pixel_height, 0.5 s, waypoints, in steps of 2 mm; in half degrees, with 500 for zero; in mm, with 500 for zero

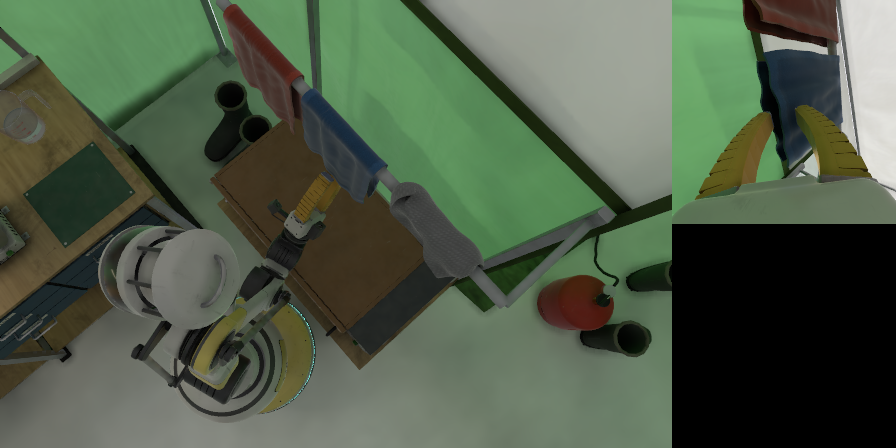R 7 1027 320, 45 -70 55, -53 -71 -47, 35. Camera 2287, 1 98 20, 100 -1 0

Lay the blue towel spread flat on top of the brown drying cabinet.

R334171637500500500499
